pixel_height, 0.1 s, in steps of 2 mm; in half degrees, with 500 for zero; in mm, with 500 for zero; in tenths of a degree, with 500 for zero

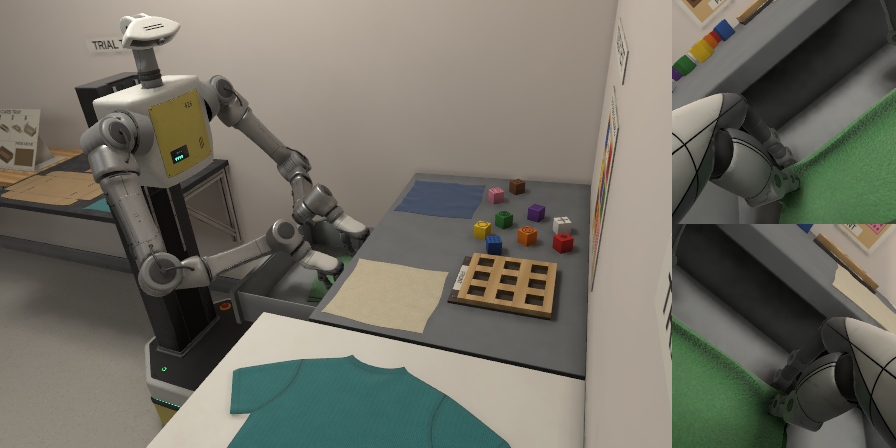R -92 850 1187, 13 99 -4, 94 -13 -33, 2, tips 17 40 135, 24 58 136, 5 58 137, -11 53 132. L -17 851 1354, 12 99 -7, -86 13 49, 1, tips 17 -40 135, 23 -57 137, 4 -57 137, -11 -53 132. Base. Camera 1528, -5 47 88, 99 11 0

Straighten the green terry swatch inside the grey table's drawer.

R335290339500500500512t498490499i500510498m502511497r500519501 L359258338500500500514t498510500i502486500m502487500r500476502 B500500500
